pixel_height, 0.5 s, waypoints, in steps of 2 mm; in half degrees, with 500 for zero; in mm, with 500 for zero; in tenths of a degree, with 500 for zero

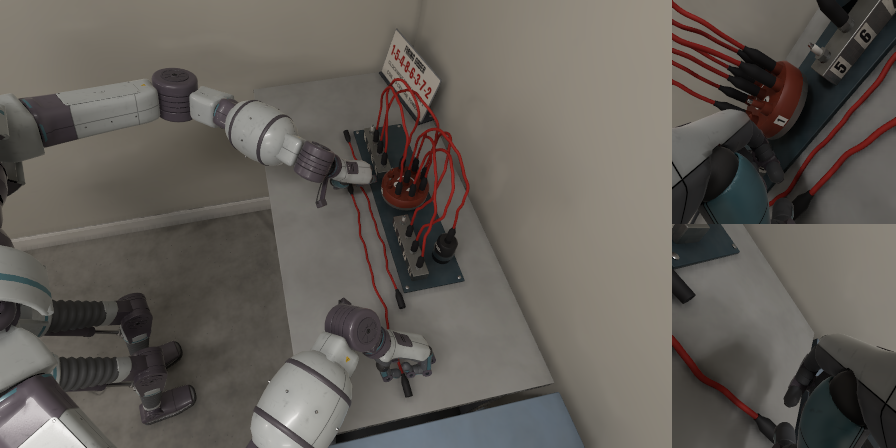R 158 987 207, 8 92 -39, 98 -1 20, 10, tips 24 37 133, 26 80 135, 9 54 93. L 44 987 757, -8 91 40, -98 0 -20, 9, tips 24 -37 134, 26 -80 135, 9 -54 93. Base. Camera 1835, 0 85 53, 100 0 0

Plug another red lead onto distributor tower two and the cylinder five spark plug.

R403379401499499500501t500500500i500500500m500500500 L350192401500500500499t500500500i500500500m500500501 B500500500
